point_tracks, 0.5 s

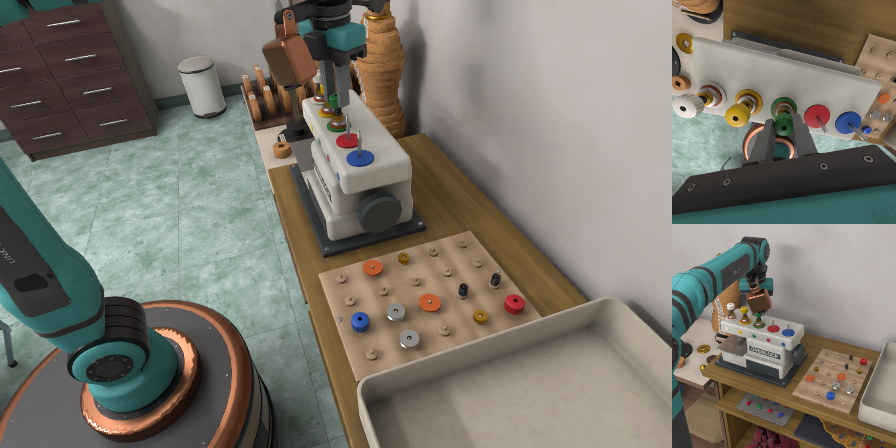R 1 -224 694, 8 74 67, 67 46 -58, 25. Camera 530, -8 -73 -67
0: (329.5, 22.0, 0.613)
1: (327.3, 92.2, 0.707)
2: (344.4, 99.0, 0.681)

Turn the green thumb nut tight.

0: (329.7, 22.2, 0.613)
1: (325.9, 90.9, 0.712)
2: (346.1, 101.1, 0.674)
